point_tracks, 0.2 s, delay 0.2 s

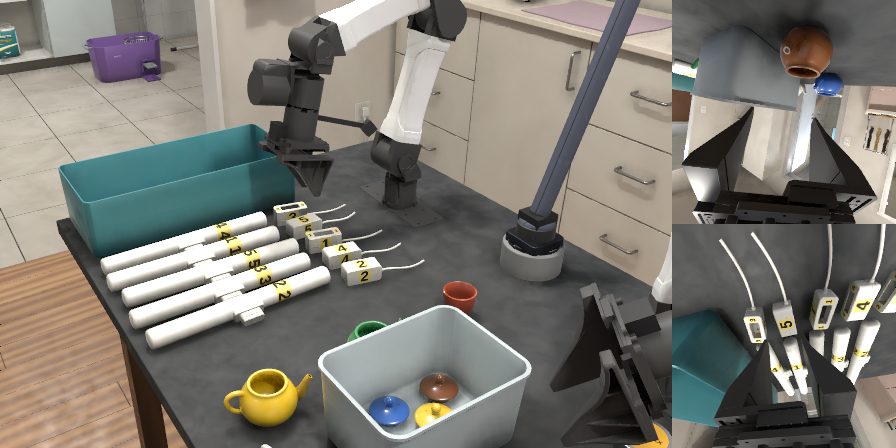R -43 -68 1231, -18 92 36, 51 40 -76, 42. L 236 190 706, -87 37 33, -13 47 -87, 75. Camera 629, 0 -87 -49
0: (321.9, 119.2, 1.188)
1: (302.2, 178.6, 1.255)
2: (319.1, 191.1, 1.207)
10: (688.7, 374.2, 0.666)
11: (574.3, 444.5, 0.664)
12: (559.5, 378.2, 0.747)

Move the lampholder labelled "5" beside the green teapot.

0: (321.9, 130.8, 1.197)
1: (302.9, 188.9, 1.265)
2: (319.9, 201.9, 1.218)
